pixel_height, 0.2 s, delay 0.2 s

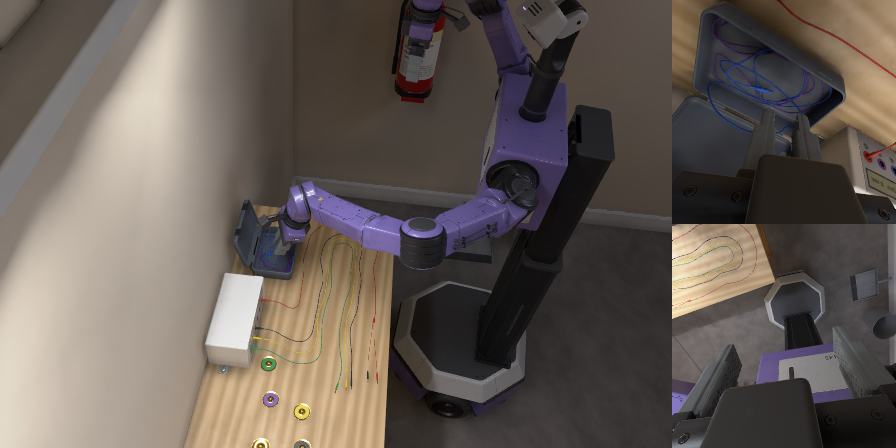R 234 810 1213, 0 100 0, 24 0 97, 94. L -84 1247 992, -32 94 4, 22 12 -97, 20. Base. Camera 1333, 4 76 65, 100 -5 0

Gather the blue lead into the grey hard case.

R415063523 L271237087534413504500 B500500500
